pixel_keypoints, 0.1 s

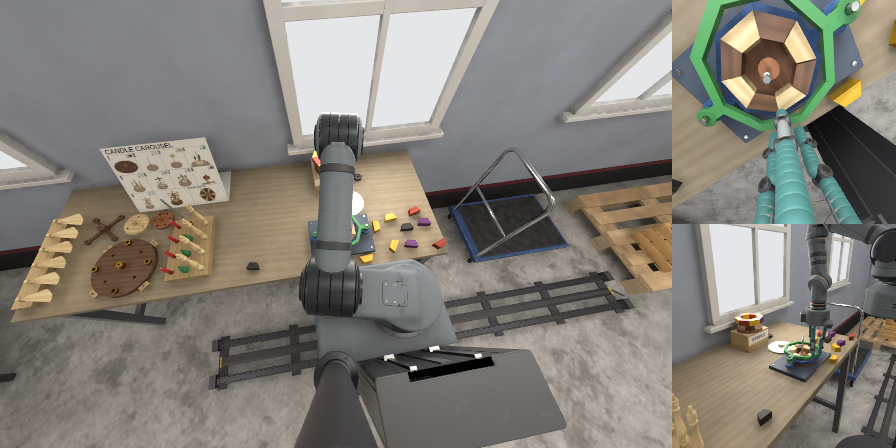R 5 90 909, 0 47 88, 96 -25 14, 29. Base. Camera 938, 0 -46 -89

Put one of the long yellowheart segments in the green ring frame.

R508509486498531487516525489 B500500500
